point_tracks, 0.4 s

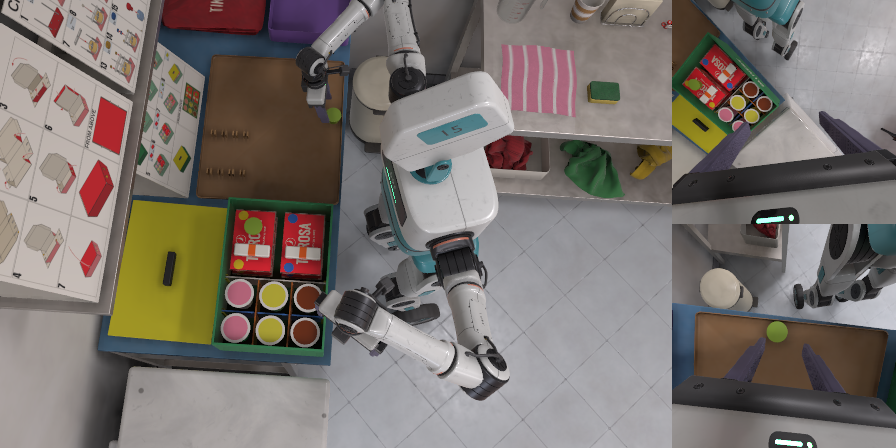R -30 -355 1913, 15 30 94, -9 95 -29, 69. L 26 226 1335, -3 29 96, 79 59 -16, 128. Base. Camera 1836, 3 -29 -96
0: (318.2, 87.0, 1.800)
1: (326.4, 94.0, 1.926)
2: (323.7, 120.0, 1.900)
10: (350.4, 321.2, 1.220)
11: (375.2, 350.7, 1.323)
12: (320.1, 308.0, 1.346)
base: (0.000, 0.000, 0.000)

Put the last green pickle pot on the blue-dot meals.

0: (321.6, 86.7, 1.831)
1: (330.1, 93.2, 1.956)
2: (328.3, 119.0, 1.930)
10: (350.2, 321.2, 1.220)
11: (375.1, 350.8, 1.323)
12: (319.9, 308.0, 1.346)
